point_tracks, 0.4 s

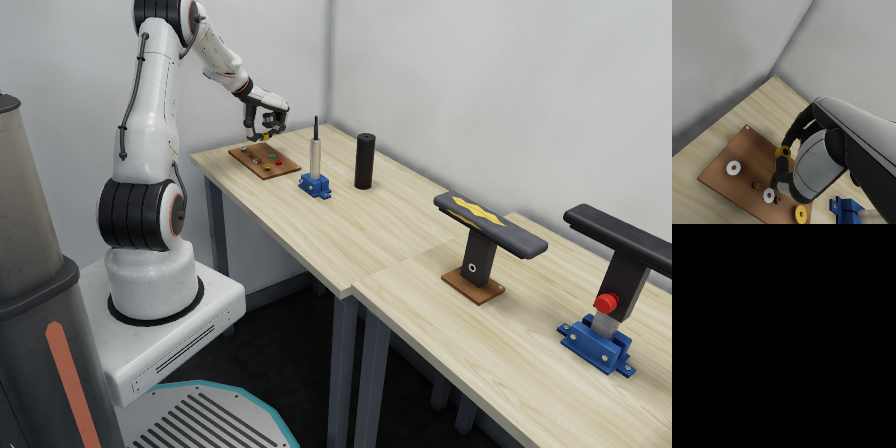R -209 -255 1562, -1 83 56, 75 -37 55, 6, tips 24 46 154, 26 83 157, 9 64 89, -14 61 80, -31 60 72. Base. Camera 1424, 4 -85 -53
0: (263.1, 100.5, 1.495)
1: (262.3, 139.8, 1.555)
2: (269.4, 137.4, 1.569)
3: (0.024, 0.046, 0.154)
4: (0.026, 0.083, 0.157)
5: (0.009, 0.064, 0.089)
6: (-0.014, 0.061, 0.080)
7: (-0.031, 0.060, 0.072)
base: (0.000, 0.000, 0.000)

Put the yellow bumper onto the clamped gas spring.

0: (276.6, 85.0, 1.415)
1: (276.1, 126.9, 1.476)
2: (281.7, 125.1, 1.487)
3: (0.025, 0.054, 0.151)
4: (0.027, 0.075, 0.153)
5: (0.009, 0.064, 0.088)
7: (-0.030, 0.059, 0.072)
